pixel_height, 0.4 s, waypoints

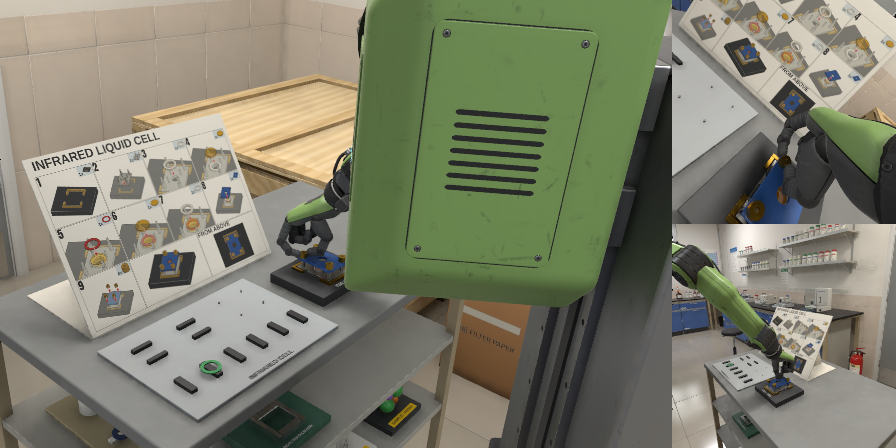R -19 612 1149, 1 100 -1, -90 1 43, 0, tips 9 37 106, 26 56 108, 6 44 69, -10 42 62. Base. Camera 658, 3 42 91, 100 -7 0

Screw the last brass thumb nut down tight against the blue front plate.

R303257045500500500500t510503497i494497497m500500500r500500500 B500500500
